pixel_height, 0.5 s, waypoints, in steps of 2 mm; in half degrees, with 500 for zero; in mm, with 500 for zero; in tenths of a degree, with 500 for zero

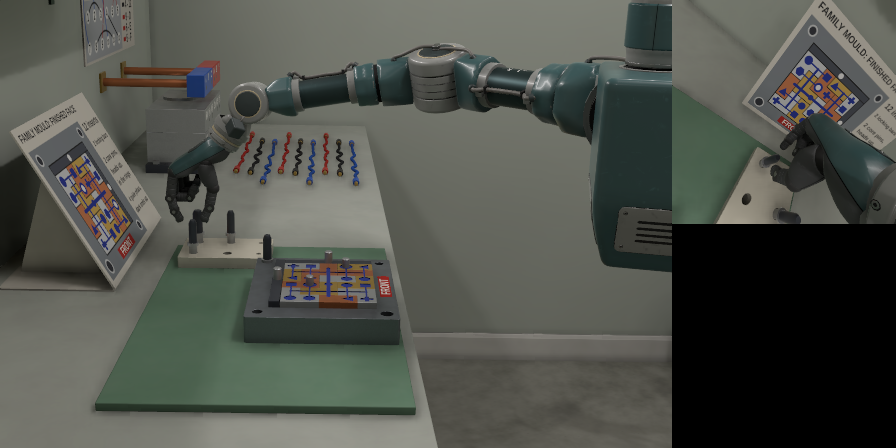R -243 431 1484, 0 100 0, -100 0 -2, 15, tips 15 25 124, 15 68 126, 7 43 74, -10 41 66, -21 39 59. Base. Camera 1382, 1 29 96, 100 -2 0

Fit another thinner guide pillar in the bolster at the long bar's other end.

R190225466500500500488t500507500i501489500m500500500r500500500l500500500
